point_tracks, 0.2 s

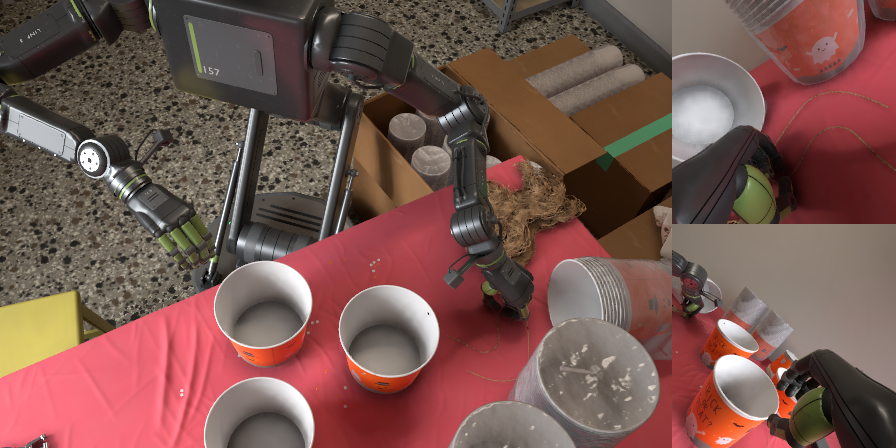R -233 46 1111, 37 78 50, 67 14 -73, 30, tips 15 24 124, 21 69 125, 4 69 125, -12 70 121, -28 71 110. L 327 173 1286, 2 58 81, -83 -45 34, 0, tips 18 -36 106, 18 -58 108, 7 -44 74, -10 -40 66, -21 -39 60. Camera 1154, 1 -56 -83
0: (162.8, 193.0, 1.051)
1: (190.8, 247.4, 1.129)
2: (206.2, 252.3, 1.093)
3: (0.015, 0.024, 0.124)
4: (0.021, 0.069, 0.125)
5: (0.004, 0.069, 0.125)
6: (-0.012, 0.070, 0.121)
7: (-0.028, 0.071, 0.110)
10: (513.0, 279.9, 1.189)
11: (496.0, 308.4, 1.290)
12: (505.2, 313.4, 1.283)
13: (0.018, -0.036, 0.106)
14: (0.018, -0.058, 0.108)
15: (0.007, -0.044, 0.074)
16: (-0.010, -0.040, 0.066)
17: (-0.021, -0.039, 0.060)

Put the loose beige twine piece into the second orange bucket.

0: (162.6, 192.9, 1.051)
1: (190.7, 247.4, 1.129)
2: (206.0, 252.2, 1.093)
4: (0.021, 0.070, 0.126)
5: (0.004, 0.068, 0.125)
7: (-0.028, 0.072, 0.110)
10: (512.7, 280.4, 1.191)
11: (495.7, 308.7, 1.292)
12: (505.0, 313.7, 1.285)
13: (0.017, -0.035, 0.107)
15: (0.006, -0.043, 0.074)
17: (-0.021, -0.039, 0.059)
